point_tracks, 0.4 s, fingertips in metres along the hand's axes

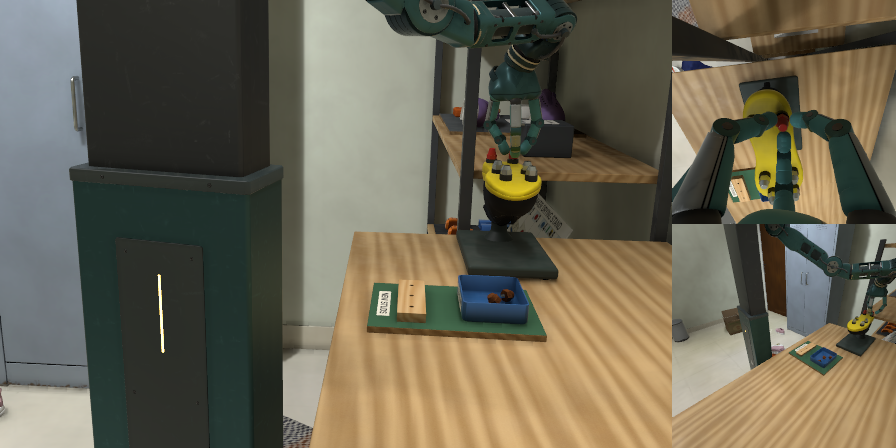R 336 -143 1331, 8 95 30, 75 14 -64, 19, tips 0 -18 152, 15 9 152, -15 9 152. Base. Camera 1207, 1 -97 -25
0: (513.5, 82.3, 1.295)
1: (504.3, 146.0, 1.344)
2: (523.2, 147.5, 1.319)
3 thumb: (0.000, -0.018, 0.152)
4 index: (0.015, 0.009, 0.152)
5 middle: (-0.015, 0.009, 0.152)
base: (0.000, 0.000, 0.000)

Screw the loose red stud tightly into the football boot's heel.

0: (513.2, 82.3, 1.296)
1: (502.8, 146.5, 1.341)
2: (524.1, 146.8, 1.324)
4 index: (0.016, 0.009, 0.152)
